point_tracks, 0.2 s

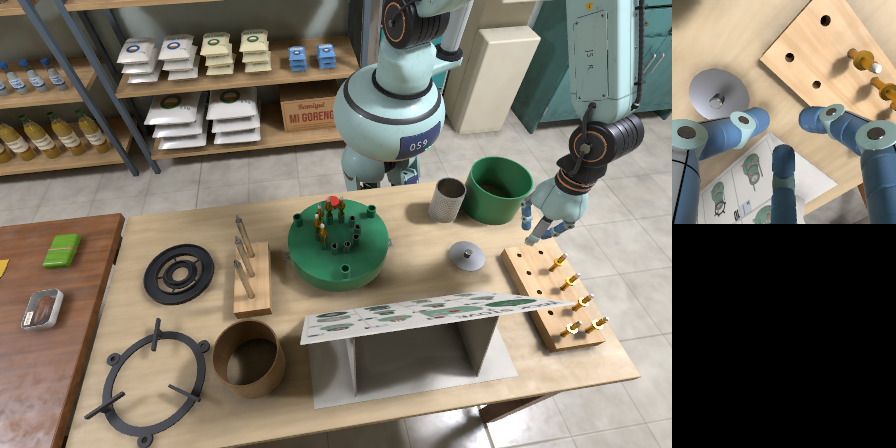R 427 19 752, 1 61 79, 38 73 -56, 26, tips 0 -21 146, 18 10 147, -18 10 147. Base. Camera 766, -1 -61 -80
0: (561.8, 194.1, 0.657)
1: (526.1, 223.9, 0.765)
2: (541.0, 239.7, 0.739)
3: (0.000, -0.021, 0.146)
4: (0.018, 0.010, 0.147)
5: (-0.018, 0.010, 0.147)
base: (0.000, 0.000, 0.000)

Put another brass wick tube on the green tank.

0: (586.7, 202.5, 0.657)
1: (547.9, 231.1, 0.765)
2: (563.7, 247.4, 0.739)
4: (0.019, 0.011, 0.147)
5: (-0.019, 0.011, 0.147)
